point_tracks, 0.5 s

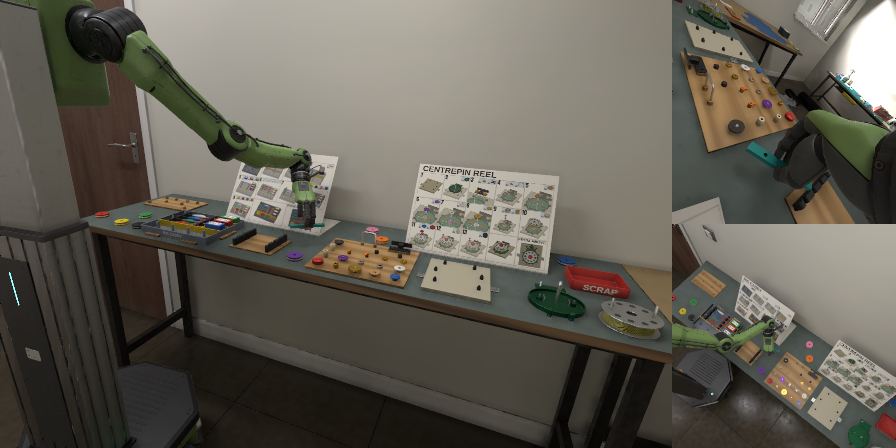R -93 -4 1191, -3 96 29, 23 29 -93, 10, tips 15 33 124, 24 58 125, 7 58 125, -11 43 56. Base. Camera 455, 3 -95 -32
0: (307.1, 186.4, 1.156)
1: (306.3, 220.7, 1.204)
2: (307.7, 223.2, 1.177)
3: (0.015, 0.033, 0.124)
4: (0.024, 0.058, 0.125)
5: (0.007, 0.058, 0.125)
6: (-0.011, 0.043, 0.056)
base: (0.000, 0.000, 0.000)

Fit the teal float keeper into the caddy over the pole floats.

0: (306.8, 186.3, 1.156)
1: (306.3, 221.0, 1.199)
2: (307.2, 222.7, 1.181)
3: (0.016, 0.041, 0.122)
4: (0.023, 0.054, 0.124)
5: (0.006, 0.054, 0.124)
base: (-0.081, -0.001, 0.034)
